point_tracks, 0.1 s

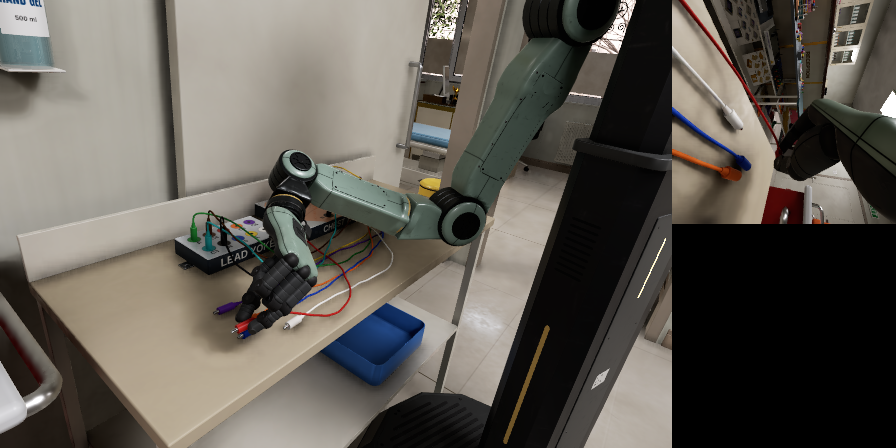R -120 135 581, -58 77 -26, 66 27 -70, 0, tips 18 43 149, 21 69 151, 8 54 75, -13 52 68. Base. Camera 424, 9 -91 -40
0: (301.9, 250.7, 0.612)
1: (248.1, 313.3, 0.588)
2: (255.3, 319.3, 0.574)
3: (0.018, 0.043, 0.149)
4: (0.021, 0.069, 0.151)
5: (0.008, 0.054, 0.075)
6: (-0.013, 0.052, 0.068)
base: (0.000, 0.000, 0.000)

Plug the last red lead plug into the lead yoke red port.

0: (307.4, 231.2, 0.604)
1: (253.0, 290.4, 0.603)
2: (257.3, 296.6, 0.587)
3: (0.020, 0.054, 0.146)
4: (0.023, 0.057, 0.147)
5: (0.008, 0.054, 0.076)
